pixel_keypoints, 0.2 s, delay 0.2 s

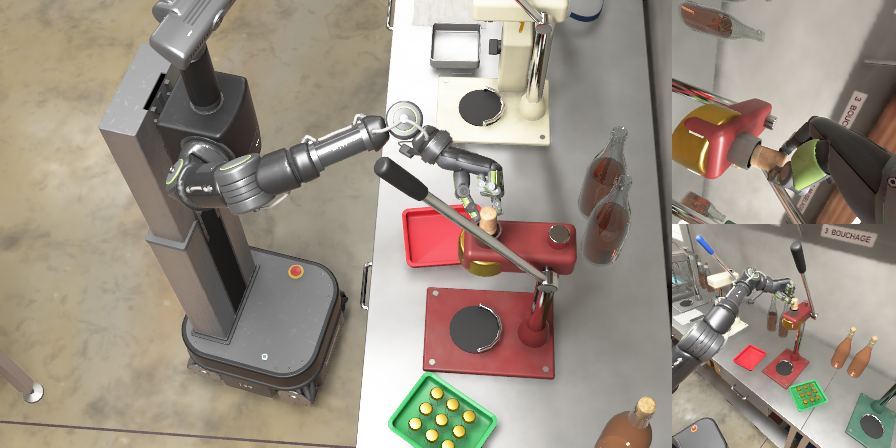R 264 -24 1616, 22 97 -4, 97 -22 -1, 15, tips 17 28 114, 19 67 113, 6 51 62, -12 48 55, -26 46 51. Camera 1916, -8 -50 -86

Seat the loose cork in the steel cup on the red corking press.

R634387513644488513655484513t505527490i502482496m500500500r500500500l500500500
